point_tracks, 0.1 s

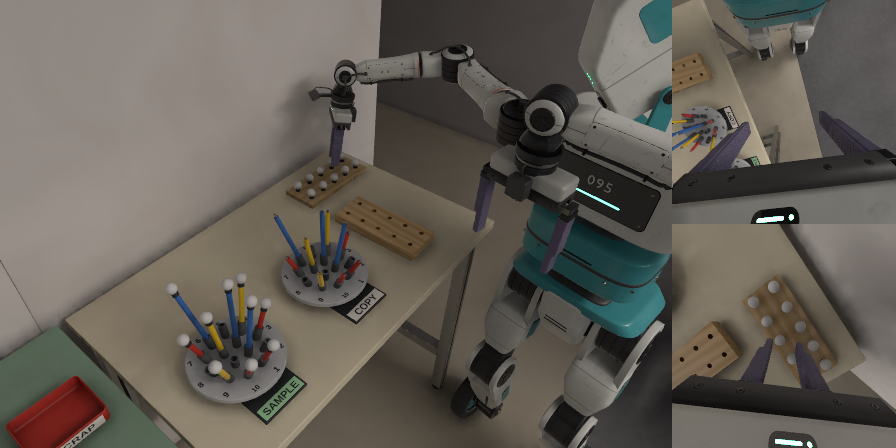R -5 -202 1606, -12 83 55, -12 -56 82, 42. L 307 34 928, 0 76 65, 66 49 -57, 128. Base. Camera 988, 0 -76 -65
0: (338.3, 119.1, 1.540)
1: (334.5, 161.0, 1.581)
2: (332.1, 151.6, 1.631)
10: (527.1, 187.3, 0.850)
11: (548.7, 265.2, 0.885)
12: (476.8, 221.7, 0.970)
base: (0.000, 0.000, 0.000)

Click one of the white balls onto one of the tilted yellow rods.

0: (338.1, 115.4, 1.575)
1: (333.0, 155.7, 1.622)
2: (329.0, 145.5, 1.669)
10: (526.9, 187.7, 0.850)
11: (548.6, 265.5, 0.886)
12: (476.7, 222.0, 0.971)
